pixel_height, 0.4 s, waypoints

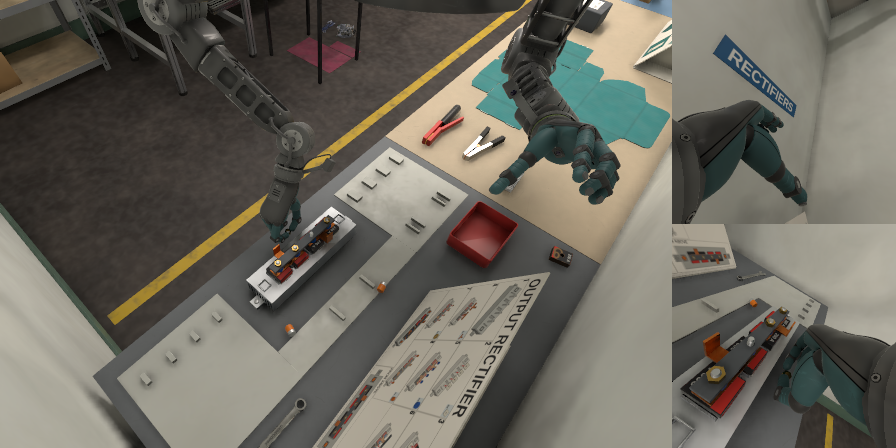R -89 776 523, 13 99 -10, -57 -1 -82, 2, tips 17 33 106, 18 57 108, 7 44 65, -10 42 58. L 252 361 324, -67 15 -73, -41 75 53, 96, tips 15 12 123, 21 -106 124, 4 -106 125, -13 -107 122. Base. Camera 805, 2 81 58, 100 -3 0

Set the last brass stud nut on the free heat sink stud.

R294212126500461500498t500501499i500497498m500500501r500500501 L536182445i500500500m500500500 B500500500
